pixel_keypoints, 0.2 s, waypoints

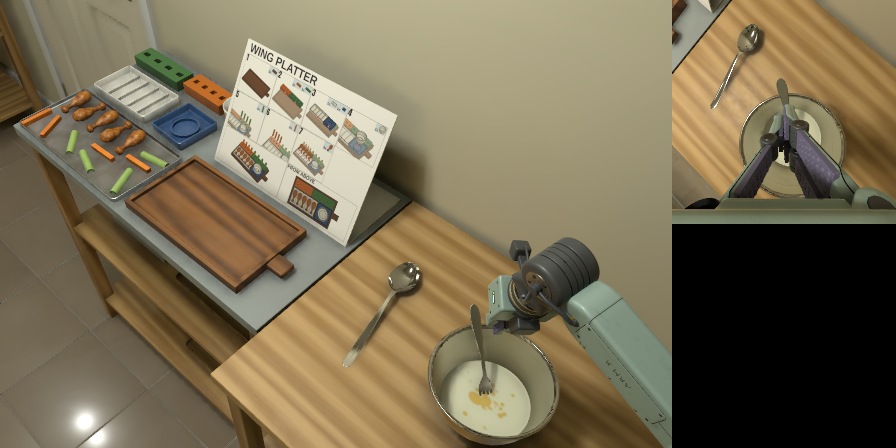R 253 150 1014, -9 37 93, 100 6 7, 0. Base. Camera 1035, 0 -68 -74

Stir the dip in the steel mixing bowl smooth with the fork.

R682615507648644506663645507 B500500500
